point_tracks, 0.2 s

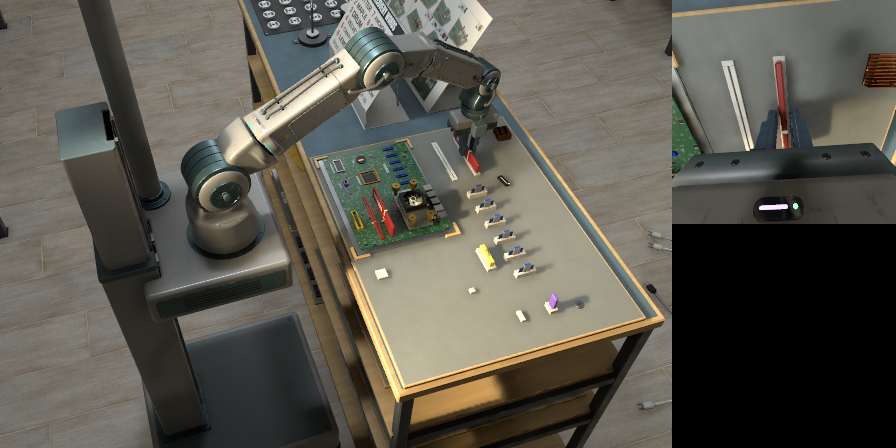R 330 -188 1785, 1 66 75, 95 -23 20, 17. Base. Camera 1257, -1 -66 -75
0: (473.3, 110.9, 1.695)
1: (459.9, 149.6, 1.781)
2: (473.3, 146.6, 1.788)
base: (0.000, 0.000, 0.000)

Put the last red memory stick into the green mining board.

0: (473.3, 110.8, 1.695)
1: (462.9, 148.9, 1.783)
2: (470.2, 147.2, 1.787)
